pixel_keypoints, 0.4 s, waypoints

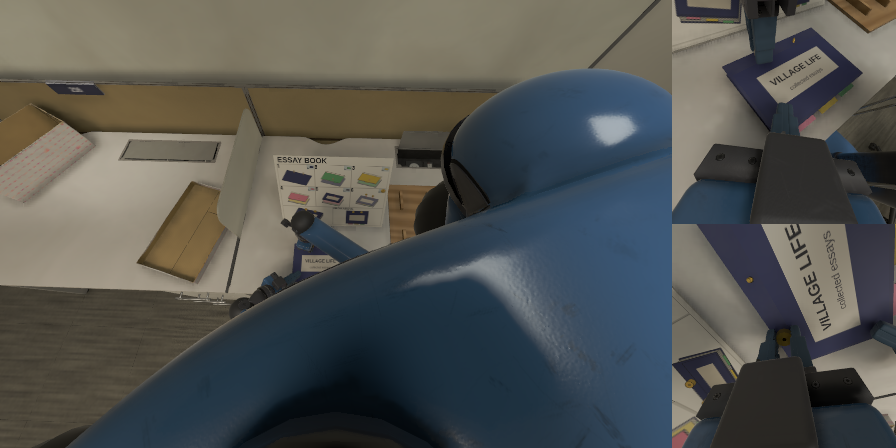R -99 86 887, 0 40 92, -30 88 -38, 20. L -147 192 837, 59 -30 75, 69 66 -28, 0. Base. Head -34 66. Camera 1635, 0 -40 -92

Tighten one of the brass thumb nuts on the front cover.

R471515500477522502471540498 L434600504462579504458573504 B500500500 E501500
